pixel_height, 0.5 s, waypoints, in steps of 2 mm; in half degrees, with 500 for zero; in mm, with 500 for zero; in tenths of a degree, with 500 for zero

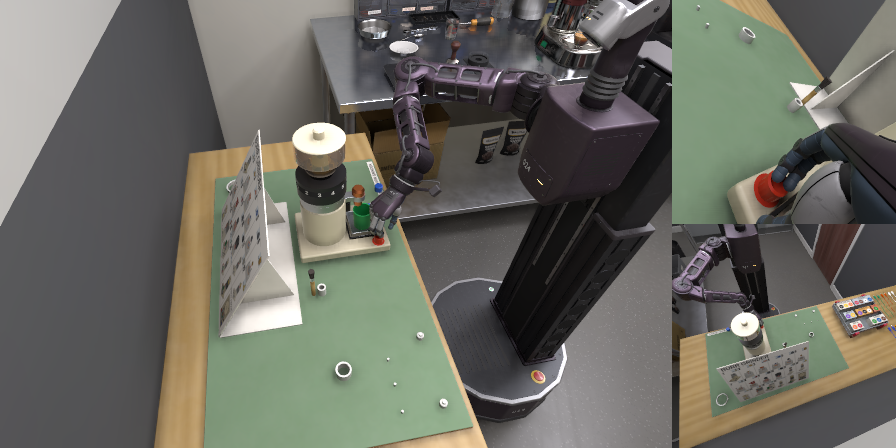R 111 795 724, -4 100 -2, -77 -5 -64, 27, tips 12 18 104, 19 57 104, 5 58 104, -8 34 55, -18 33 50. Base. Camera 1665, -2 73 69, 100 2 0

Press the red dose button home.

R385223446503500496507t499501499i502507503m501506503r500501500l500500499 B500500500
